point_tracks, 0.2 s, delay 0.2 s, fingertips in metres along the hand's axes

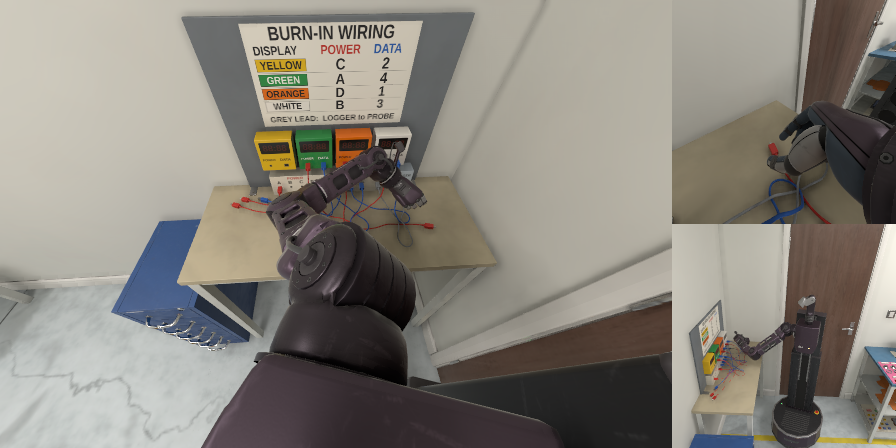R 250 -78 684, 54 19 82, 54 67 -51, 15, tips 13 20 105, 13 59 106, 5 37 63, -8 34 56, -18 33 50. Base. Head -78 52. Camera 610, 0 -61 -79
0: (405.9, 184.2, 0.586)
1: (412.8, 193.9, 0.693)
2: (421.2, 201.0, 0.675)
3 thumb: (0.013, 0.020, 0.105)
4 index: (0.013, 0.059, 0.106)
5 middle: (0.005, 0.037, 0.063)
6 ring: (-0.008, 0.034, 0.056)
7 little: (-0.018, 0.033, 0.050)
base: (0.000, 0.000, 0.000)
head: (-1.360, 0.909)

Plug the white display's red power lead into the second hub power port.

0: (408.0, 196.8, 0.615)
1: (420.0, 208.4, 0.711)
2: (425.7, 216.8, 0.691)
6 ring: (-0.008, 0.034, 0.055)
